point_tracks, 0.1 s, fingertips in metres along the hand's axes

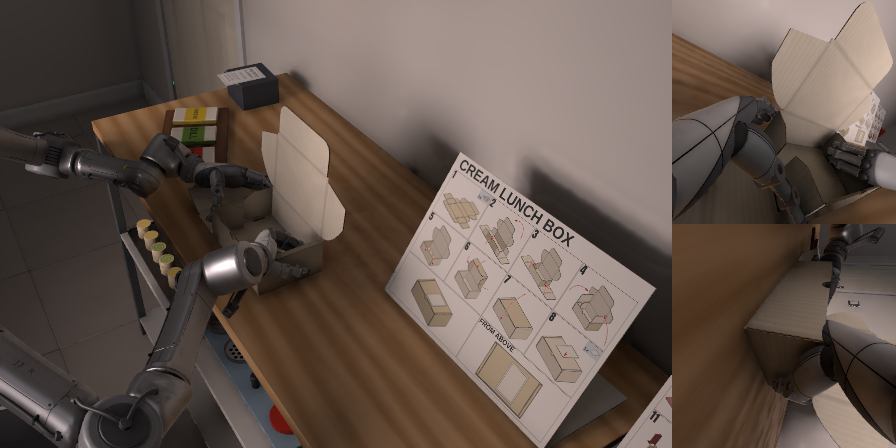R -68 81 1363, 74 27 62, -41 -55 73, 10, tips 17 39 133, 24 62 134, 6 67 134, -11 64 131. L -190 -35 1482, 45 77 -45, -88 28 -38, 104, tips 7 25 124, 24 -124 123, 6 -129 120, -11 -133 118. Base. Camera 920, 0 -80 -60
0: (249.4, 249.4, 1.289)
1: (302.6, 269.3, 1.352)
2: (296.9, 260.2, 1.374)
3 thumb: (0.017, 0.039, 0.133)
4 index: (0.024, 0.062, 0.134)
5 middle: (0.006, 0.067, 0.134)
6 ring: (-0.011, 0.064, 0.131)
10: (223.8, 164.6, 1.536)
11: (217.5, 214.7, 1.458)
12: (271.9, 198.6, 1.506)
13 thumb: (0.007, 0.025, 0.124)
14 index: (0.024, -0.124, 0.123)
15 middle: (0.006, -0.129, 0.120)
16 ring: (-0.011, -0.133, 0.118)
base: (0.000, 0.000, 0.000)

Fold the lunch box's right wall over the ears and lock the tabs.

0: (250.8, 256.0, 1.297)
1: (304.0, 271.7, 1.363)
2: (300.2, 265.6, 1.377)
3 thumb: (0.016, 0.044, 0.132)
6 ring: (-0.011, 0.062, 0.130)
10: (224.6, 165.9, 1.535)
11: (219.4, 216.2, 1.457)
12: (273.4, 199.4, 1.506)
13 thumb: (0.004, -0.003, 0.135)
14 index: (0.024, -0.114, 0.128)
15 middle: (0.006, -0.124, 0.123)
16 ring: (-0.011, -0.131, 0.120)
